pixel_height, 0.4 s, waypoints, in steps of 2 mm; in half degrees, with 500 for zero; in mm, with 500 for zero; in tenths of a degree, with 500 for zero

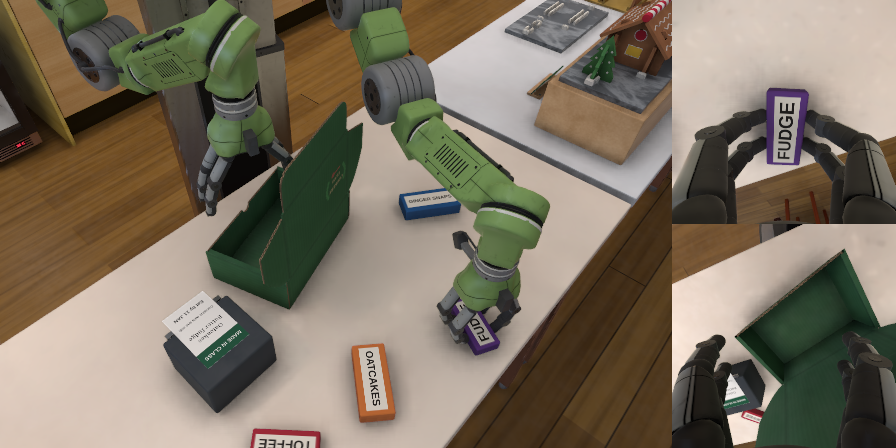R -142 577 608, 0 100 0, 88 0 47, 126, tips 18 -74 147, 18 74 147, -18 74 147, -18 -74 147. L 218 732 446, 0 100 0, 93 0 36, 39, tips 18 29 146, 18 -25 146, -18 -26 146, -18 28 146. Base. Camera 1570, -1 74 67, 100 1 0

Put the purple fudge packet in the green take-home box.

R250185496 L473320422500500500484t500491498i500514496m500515496r500483495
